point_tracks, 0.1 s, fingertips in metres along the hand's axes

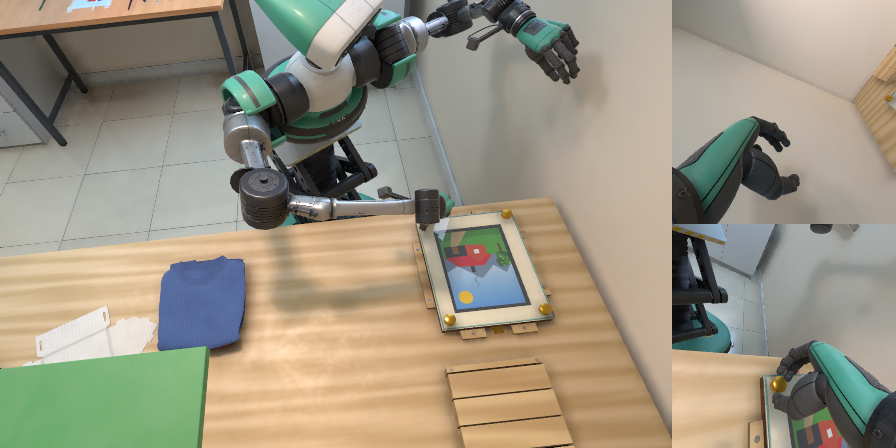R 231 -8 1058, 6 57 82, 45 -75 49, 25, tips 13 27 124, 24 68 125, 6 65 125, -10 43 56, -22 41 51. L 496 -326 906, 65 71 25, -1 -32 95, 43, tips 15 -18 125, 24 -76 125, 6 -76 125, -10 -41 66, -21 -39 60. Base. Camera 922, -6 -56 -82
0: (431.1, 190.2, 0.960)
1: (421.8, 226.4, 1.047)
2: (427.8, 213.3, 1.069)
3 thumb: (0.013, 0.027, 0.124)
4 index: (0.024, 0.068, 0.125)
5 middle: (0.006, 0.065, 0.125)
6 ring: (-0.010, 0.043, 0.056)
7 little: (-0.022, 0.041, 0.051)
10: (531.4, 29.5, 0.876)
11: (553.1, 75.1, 0.936)
12: (568.3, 74.6, 0.876)
13 thumb: (0.015, -0.018, 0.125)
14 index: (0.024, -0.076, 0.125)
15 middle: (0.006, -0.076, 0.125)
16 ring: (-0.010, -0.041, 0.066)
17 little: (-0.021, -0.039, 0.060)
base: (0.000, 0.000, 0.000)

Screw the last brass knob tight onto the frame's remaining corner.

0: (431.4, 189.8, 0.960)
1: (426.6, 226.7, 1.045)
2: (423.6, 212.2, 1.071)
3 thumb: (0.013, 0.026, 0.123)
4 index: (0.024, 0.067, 0.125)
5 middle: (0.006, 0.067, 0.125)
7 little: (-0.021, 0.041, 0.052)
10: (531.5, 29.5, 0.876)
11: (553.2, 75.1, 0.936)
12: (568.4, 74.5, 0.876)
13 thumb: (0.015, -0.017, 0.125)
